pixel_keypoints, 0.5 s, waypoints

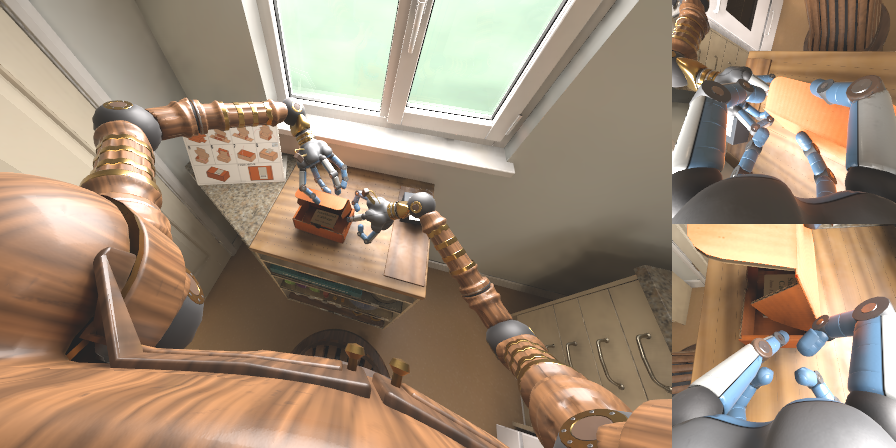R 61 -18 882, -70 13 70, 69 -13 72, 18, tips 0 -3 180, 34 0 132, 0 35 132, -35 0 132. L -16 -116 792, 44 86 26, -81 51 -31, 90, tips 0 62 180, 48 0 177, 0 -48 177, -50 -8 176. Base. Camera 817, 0 -54 -84

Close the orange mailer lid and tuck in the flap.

R539485507512493513517493501t500509495i501500501m500500500r500500500 L474418481481475512503451488t500490498i499500500m500501500r501509501 B500500500
